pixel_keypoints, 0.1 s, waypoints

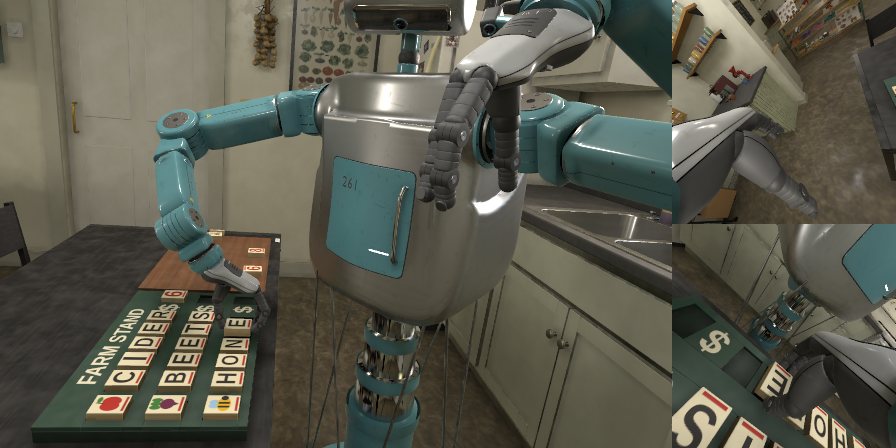R -192 195 847, -9 96 27, 99 6 12, 46, tips 15 16 124, 21 76 125, 4 77 125. L 113 -33 348, -9 96 27, 73 -12 68, 96, tips 15 12 123, 21 -106 124, 4 -106 125. Base. Camera 1234, 9 -96 -27

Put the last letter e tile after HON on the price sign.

R404564501390648502416649500t501509499i501494499m500497499 L666199500670432500597444500 B500500500
